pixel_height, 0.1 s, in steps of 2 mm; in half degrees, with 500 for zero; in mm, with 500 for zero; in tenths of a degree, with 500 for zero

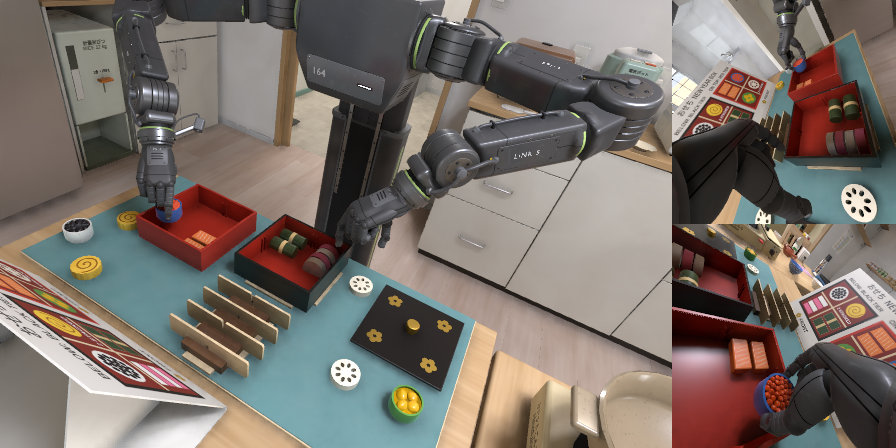R -251 472 632, 0 100 0, 29 0 -96, 29, tips 13 10 105, 13 67 106, 5 37 58, -9 35 52, -18 34 47. L 113 410 520, 0 100 0, 99 0 15, 43, tips 13 -1 104, 13 -77 106, 5 -37 62, -9 -33 55, -18 -33 50. Base. Camera 1281, 10 59 80, 99 -17 0

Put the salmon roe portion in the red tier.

R167207402500500500485t500504500i500497500m500500500r500500500l500500500 L360241436t500500500i500500500m500500500l500500500 B500500500
